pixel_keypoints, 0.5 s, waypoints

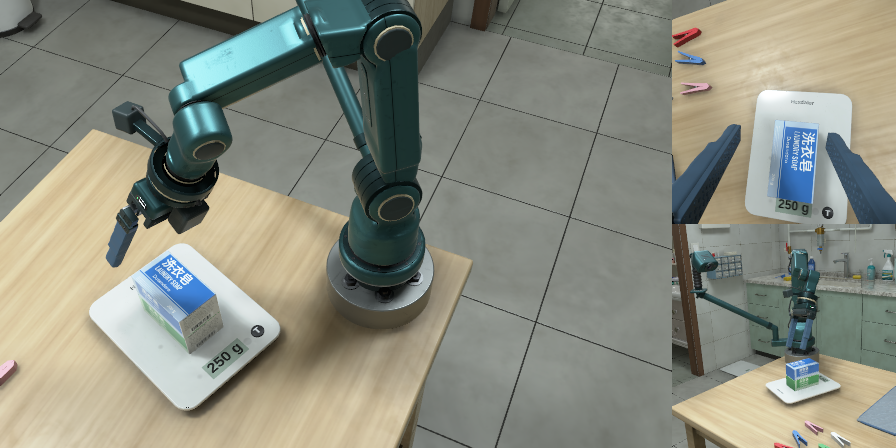R -222 18 839, -43 45 79, 67 -43 61, 80. Camera 1607, 0 -64 -77

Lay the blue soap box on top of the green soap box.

done
